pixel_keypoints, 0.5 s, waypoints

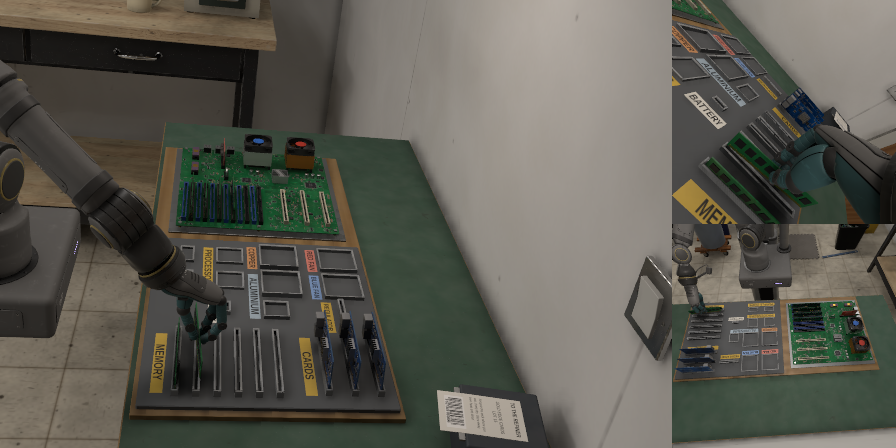R -193 154 1150, -13 86 50, 98 5 17, 0, tips 13 32 105, 21 44 106, 5 46 106. Base. Camera 798, 13 -86 -49

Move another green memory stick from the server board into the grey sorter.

R367563503353667502371668503t501505498i499497499m499497498 B500500500
